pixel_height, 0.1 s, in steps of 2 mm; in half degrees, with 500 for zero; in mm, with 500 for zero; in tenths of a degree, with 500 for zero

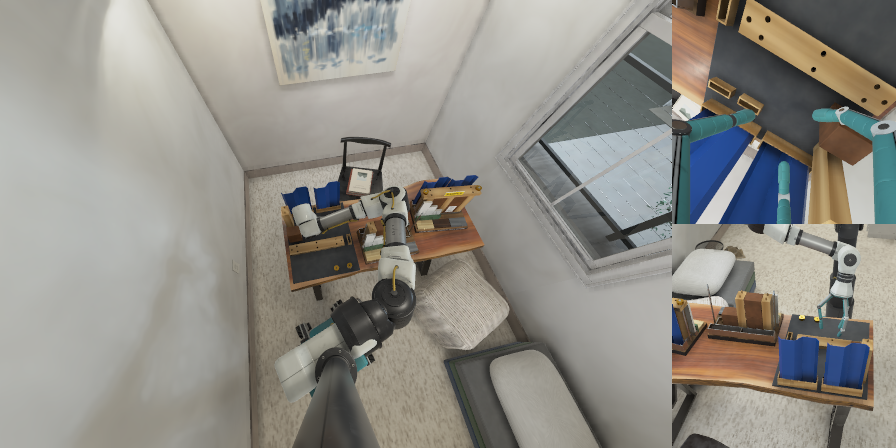R -132 1081 546, 2 94 33, -98 8 -17, 81, tips 0 -48 199, 41 23 199, -40 23 199. Base. Camera 2012, 0 89 45, 100 0 0

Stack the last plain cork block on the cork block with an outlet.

R298225459503500502501t500500500i500500500m500500500 B500500500
